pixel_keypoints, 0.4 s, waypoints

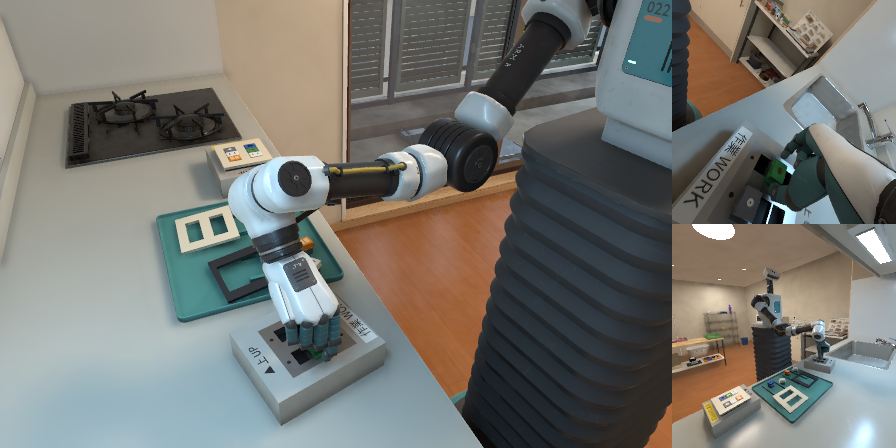R -28 167 720, 0 83 56, 57 46 -68, 24, tips 15 20 125, 15 73 126, 7 44 69, -10 41 60, -22 40 55. Base. Camera 616, 0 -82 -57

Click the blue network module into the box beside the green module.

R476556494470640497487672492t500498500i500502500m500500504r500498505l501500503 B500500500
